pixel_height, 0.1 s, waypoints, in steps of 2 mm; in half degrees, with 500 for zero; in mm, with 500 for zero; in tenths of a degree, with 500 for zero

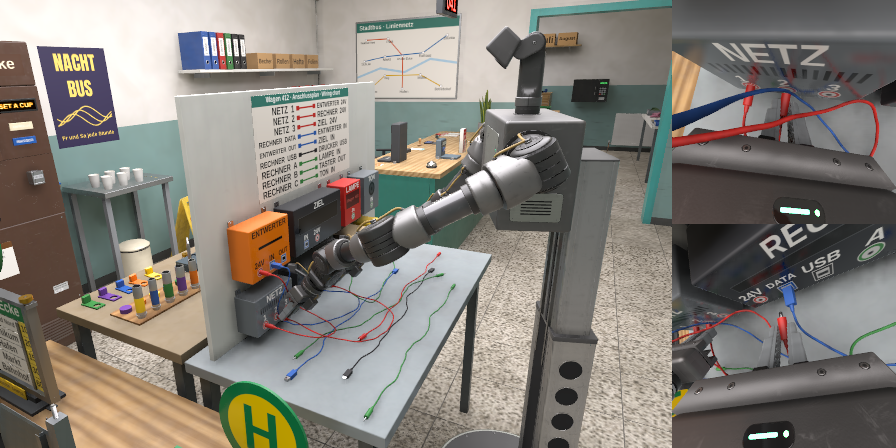R -34 677 1394, -65 76 7, 46 31 83, 11. L -177 707 1234, -65 76 7, 47 33 82, 12. Base. Camera 1622, -1 32 95, 100 3 0

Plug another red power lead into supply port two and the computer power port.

R330282472500501499489 L280313458500499500489 B500500501
